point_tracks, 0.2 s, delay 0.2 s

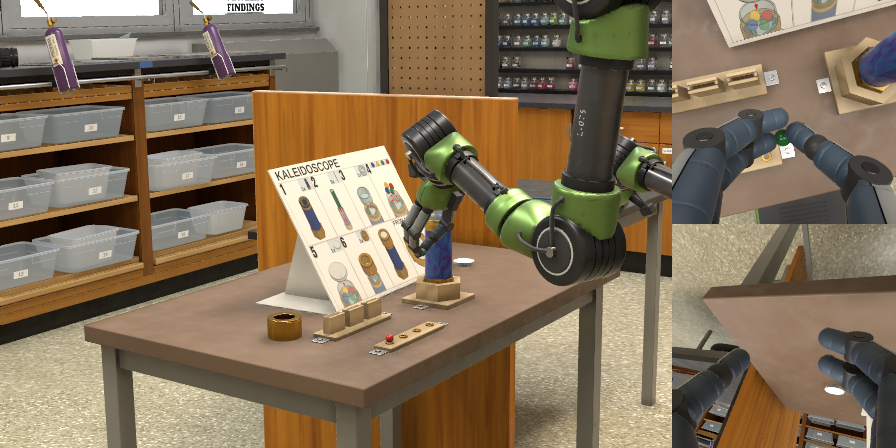R 543 13 2192, -15 73 67, -68 42 -60, 52, tips 0 -35 145, 12 34 146, -12 34 146. L 152 37 1901, -26 82 51, 81 -10 58, 2, tips 0 10 145, 12 -5 145, -12 -12 147. Base. Camera 540, -2 -98 -19
0: (618.9, 185.3, 2.111)
1: (609.1, 221.9, 2.214)
2: (590.4, 236.8, 2.170)
3: (0.000, -0.035, 0.145)
4: (0.012, 0.034, 0.146)
5: (-0.012, 0.034, 0.146)
10: (442.1, 187.5, 1.839)
11: (425.5, 243.1, 1.907)
12: (416.0, 244.5, 1.894)
13: (0.000, 0.010, 0.145)
14: (0.012, -0.005, 0.145)
15: (-0.012, -0.012, 0.147)
base: (0.000, 0.000, 0.000)

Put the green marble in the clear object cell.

0: (619.0, 185.3, 2.111)
1: (609.3, 221.8, 2.214)
2: (590.4, 236.8, 2.170)
4: (0.012, 0.035, 0.146)
10: (445.0, 148.3, 1.897)
11: (438.7, 199.2, 1.979)
12: (428.5, 200.1, 1.974)
13: (0.000, 0.006, 0.144)
14: (0.012, -0.004, 0.144)
15: (-0.012, -0.004, 0.143)
